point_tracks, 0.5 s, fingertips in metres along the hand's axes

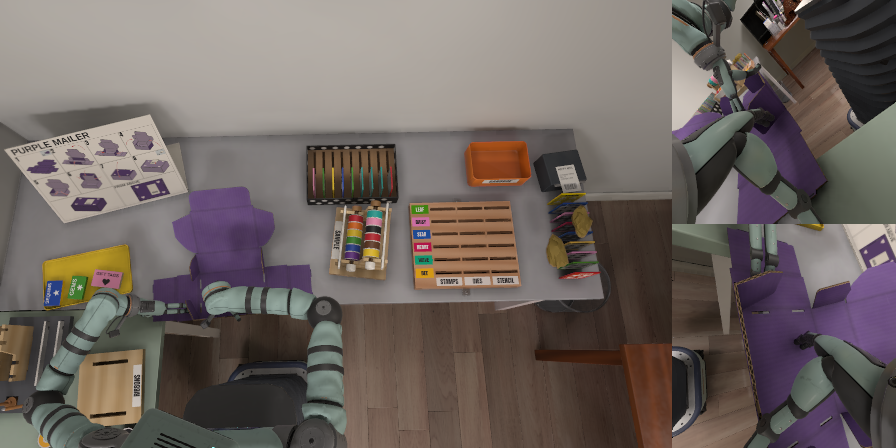R -325 251 1359, 29 57 77, -57 -55 62, 81, tips 13 -31 89, 18 110 89, 3 114 89. L -528 277 1373, 9 32 94, -99 13 5, 81, tips 13 31 89, 18 -110 90, 4 -110 91. Base. Camera 2206, -1 -27 -96
0: (210.3, 286.4, 1.267)
1: (236.8, 315.1, 1.328)
2: (223.2, 293.6, 1.390)
3 thumb: (0.013, -0.031, 0.089)
4 index: (0.018, 0.110, 0.089)
5 middle: (0.003, 0.114, 0.089)
10: (147.3, 306.5, 1.260)
11: (150.6, 313.7, 1.376)
12: (181.9, 309.8, 1.371)
13 thumb: (0.013, 0.031, 0.089)
14 index: (0.018, -0.110, 0.090)
15 middle: (0.004, -0.110, 0.091)
base: (0.000, 0.000, 0.000)

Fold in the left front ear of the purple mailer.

0: (211.4, 286.4, 1.277)
1: (238.0, 315.6, 1.335)
2: (224.6, 294.7, 1.399)
3 thumb: (0.010, -0.030, 0.090)
5 middle: (0.005, 0.110, 0.093)
10: (170.0, 300.9, 1.272)
11: (171.2, 310.5, 1.386)
12: (202.3, 307.1, 1.381)
15 middle: (0.003, -0.111, 0.091)
